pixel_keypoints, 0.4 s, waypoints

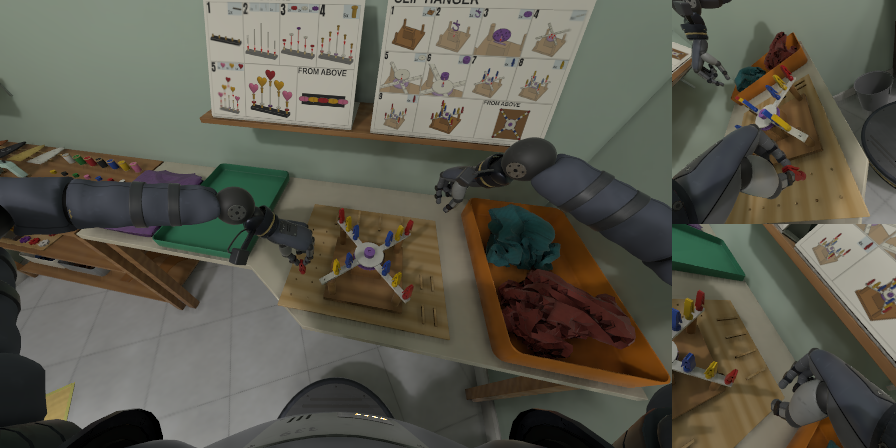R 287 -55 600, 0 66 75, -32 -71 63, 8, tips 15 31 125, 16 63 126, 6 44 74, -10 40 66, -21 39 60. L -90 96 575, 0 65 76, -100 6 -6, 0, tips 15 -37 125, 16 -57 126, 6 -44 67, -10 -40 59, -21 -40 54. Base. Head 0 49. Camera 637, 0 -66 -75

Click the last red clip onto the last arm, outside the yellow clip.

R624411500608472505603465496t500500500i500500500m500500500r500500500l500500500 L476503389474556399485550413t502485495i502514494m500499496r499499498l500499498 B500500500
